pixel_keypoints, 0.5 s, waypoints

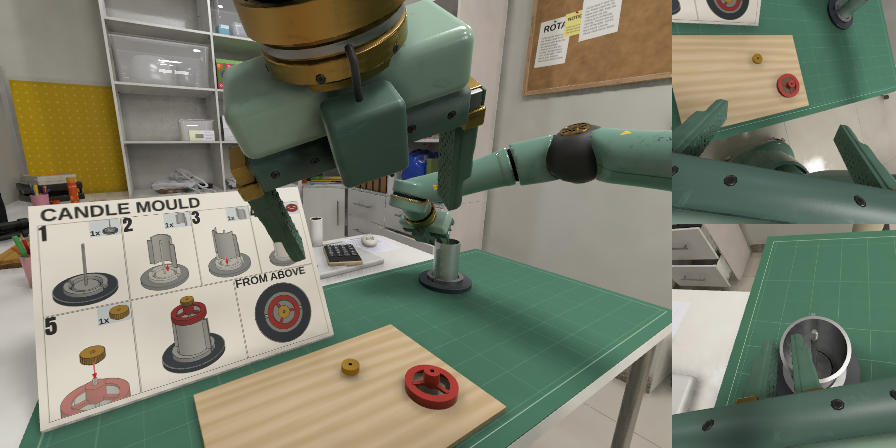R 259 43 829, 50 49 71, 75 15 -64, 16. L 26 -6 238, 22 61 77, 95 -32 -1, 110. Camera 1105, 0 -97 -24

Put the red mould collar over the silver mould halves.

R581440448586481460600483462 L499240499
